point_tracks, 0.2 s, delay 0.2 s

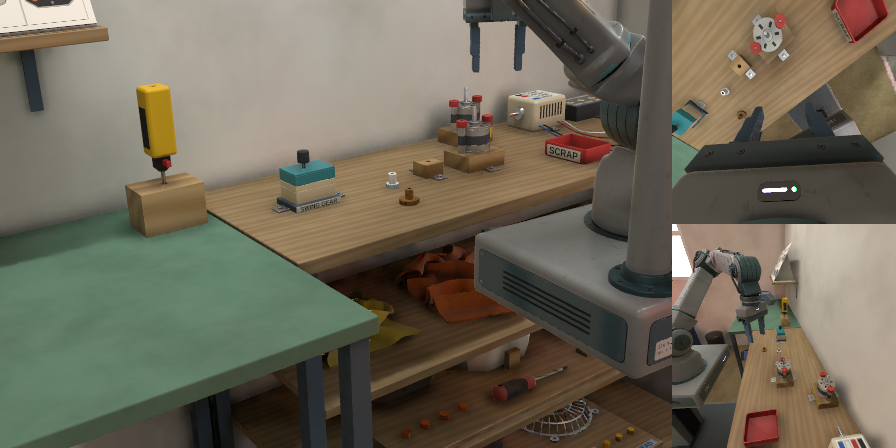R 273 -272 1377, 5 93 37, 100 -3 -5, 60. Camera 1252, -4 -93 -35
0: (497.7, -10.3, 1.333)
1: (472.2, 63.8, 1.378)
2: (519.5, 61.8, 1.375)

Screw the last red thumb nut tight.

done
